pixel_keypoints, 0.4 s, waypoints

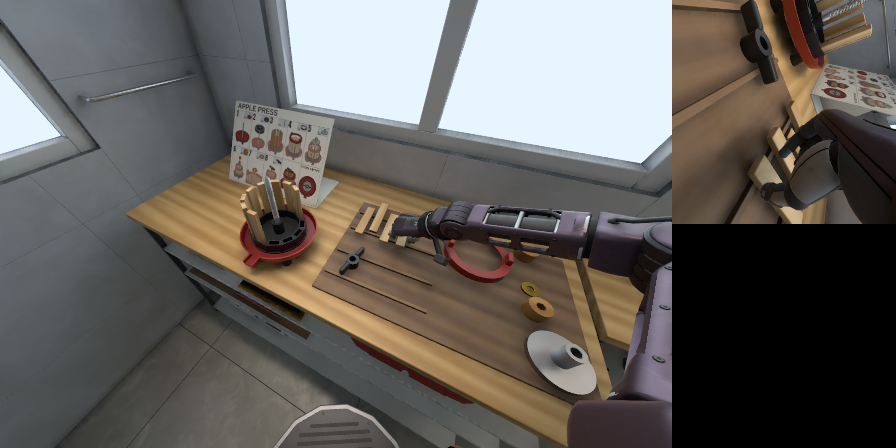R 188 42 639, 18 36 92, -92 -28 29, 19, tips 12 17 105, 12 62 106, 5 36 62, -8 34 55, -18 32 50. Base. Camera 528, 0 -71 -70

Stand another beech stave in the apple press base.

R567509529571532523555525526t500500500i500500500m500500500r500500500l499500499 B500500500
